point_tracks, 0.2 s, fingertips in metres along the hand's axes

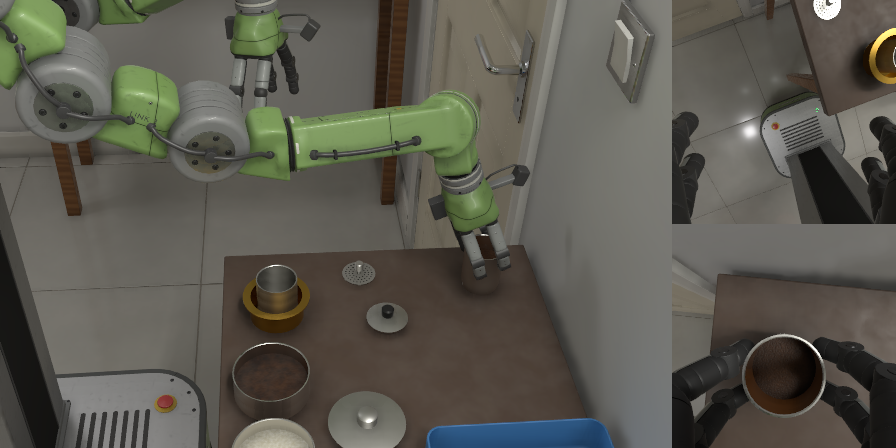R 218 44 1276, 30 69 66, 20 63 -75, 43, tips 19 -29 146, 18 30 146, -18 30 146, -18 -30 146. L -105 -179 1299, 5 84 54, -29 53 -80, 126, tips 18 74 147, 18 -74 147, -18 -74 147, -18 74 147. Base. Camera 907, 2 -77 -64
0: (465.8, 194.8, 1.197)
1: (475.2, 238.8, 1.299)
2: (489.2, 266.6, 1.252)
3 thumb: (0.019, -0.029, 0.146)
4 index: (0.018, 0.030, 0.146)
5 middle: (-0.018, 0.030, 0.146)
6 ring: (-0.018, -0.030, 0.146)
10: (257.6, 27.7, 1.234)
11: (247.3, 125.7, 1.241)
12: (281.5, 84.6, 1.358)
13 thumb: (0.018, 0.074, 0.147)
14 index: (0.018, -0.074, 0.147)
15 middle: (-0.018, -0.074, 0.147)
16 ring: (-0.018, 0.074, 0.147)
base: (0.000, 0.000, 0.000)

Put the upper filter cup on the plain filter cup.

0: (466.7, 186.4, 1.187)
1: (477.7, 234.7, 1.284)
2: (488.5, 255.8, 1.248)
3 thumb: (0.018, -0.021, 0.145)
4 index: (0.018, 0.018, 0.144)
5 middle: (-0.018, 0.018, 0.144)
6 ring: (-0.018, -0.017, 0.143)
10: (257.4, 27.7, 1.234)
11: (247.2, 125.7, 1.241)
12: (281.4, 84.6, 1.358)
